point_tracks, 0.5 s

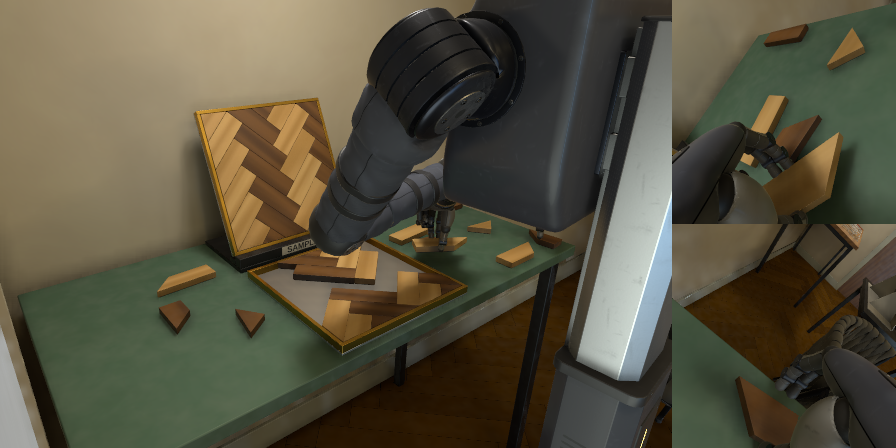R 536 14 1251, -1 92 40, 73 -27 63, 51, tips 15 13 125, 24 80 126, 7 80 126, -10 40 66, -22 39 59. L 238 39 1147, -1 92 40, 6 40 -92, 39, tips 15 -20 124, 23 -74 125, 6 -74 125, -10 -40 59, -21 -40 53. Base. Camera 1339, 1 -92 -39
0: (554.4, 183.6, 1.203)
1: (539.1, 232.3, 1.228)
2: (552.0, 224.6, 1.273)
3: (0.015, 0.013, 0.125)
4: (0.024, 0.080, 0.126)
5: (0.007, 0.080, 0.126)
6: (-0.010, 0.040, 0.066)
7: (-0.022, 0.039, 0.059)
10: (442.0, 191.2, 1.099)
11: (440.6, 245.4, 1.120)
12: (434.1, 234.5, 1.174)
13: (0.015, -0.020, 0.124)
14: (0.023, -0.074, 0.125)
15: (0.006, -0.074, 0.125)
16: (-0.010, -0.040, 0.059)
17: (-0.021, -0.040, 0.053)
base: (0.000, 0.000, 0.000)

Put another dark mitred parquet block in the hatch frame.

0: (554.1, 183.5, 1.203)
1: (538.9, 232.2, 1.228)
2: (551.8, 224.5, 1.273)
4: (0.024, 0.079, 0.126)
6: (-0.010, 0.041, 0.066)
7: (-0.021, 0.039, 0.059)
10: (391.8, 187.7, 1.058)
11: (384.7, 242.0, 1.087)
12: (393.2, 235.0, 1.122)
13: (0.016, -0.034, 0.122)
14: (0.023, -0.067, 0.124)
15: (0.006, -0.068, 0.124)
16: (-0.010, -0.042, 0.056)
17: (-0.021, -0.041, 0.052)
